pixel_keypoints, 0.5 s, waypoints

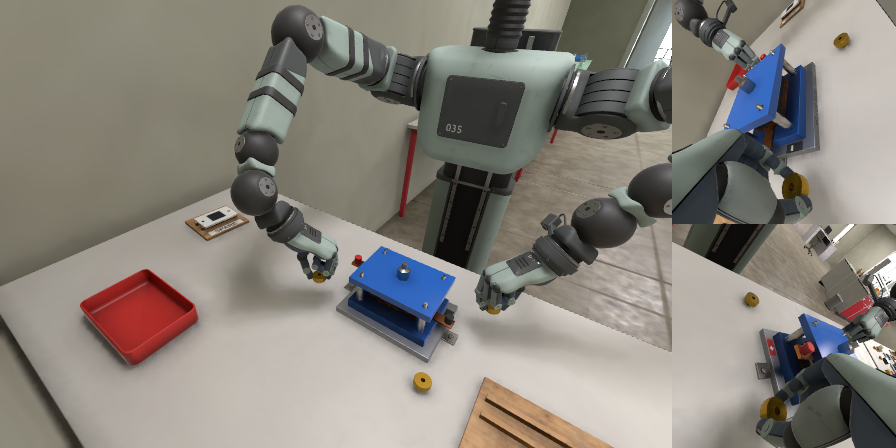R -32 93 604, -2 84 55, 100 1 2, 11, tips 13 24 104, 12 56 105, 5 38 52, -8 36 47. L 269 138 551, -2 83 55, 100 0 3, 11, tips 13 -23 104, 13 -55 105, 5 -37 53, -9 -36 47. Base. Camera 1239, 2 -84 -54

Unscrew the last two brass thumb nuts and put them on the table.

R478517542474592540483594533t500514496i503485495r500500500 L674565538659644528647641536t501486496i502513496m500500500r500500500 B500500500
